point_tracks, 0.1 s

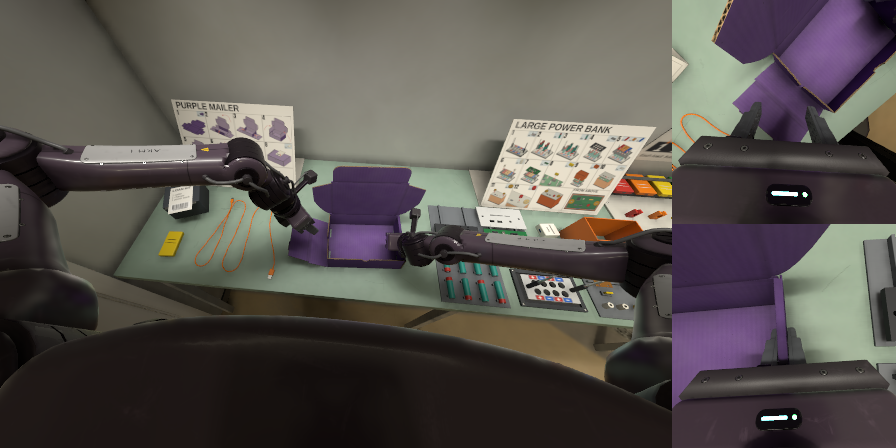R 208 43 760, 2 -10 99, 100 3 -1, 9. L -83 -5 651, 26 31 91, 59 70 -40, 60. Base. Head 6 58. Camera 695, 0 -52 -85
0: (407.0, 242.2, 0.640)
1: (391.9, 235.6, 0.760)
2: (400.6, 235.8, 0.759)
10: (287.9, 205.5, 0.541)
11: (314.2, 231.0, 0.635)
12: (299.2, 211.8, 0.667)
base: (0.000, 0.000, 0.000)
head: (0.099, 1.020)

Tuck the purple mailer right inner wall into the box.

0: (406.8, 243.0, 0.643)
1: (392.2, 235.7, 0.763)
2: (400.3, 235.9, 0.762)
10: (273.1, 211.2, 0.541)
11: (304.4, 226.4, 0.645)
12: (283.5, 212.6, 0.667)
head: (0.097, 1.020)
